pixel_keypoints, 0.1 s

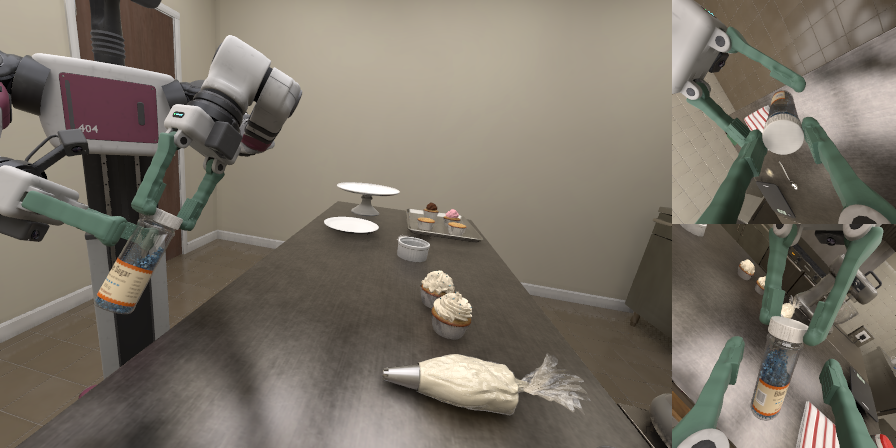R -244 11 365, 91 38 14, 21 -13 -97, 85. L -205 -17 379, -35 91 -21, 34 33 88, 41. Camera 318, 10 -96 -27

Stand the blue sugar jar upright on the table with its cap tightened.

R146435471279505477227488470 L377353504352488500316465514
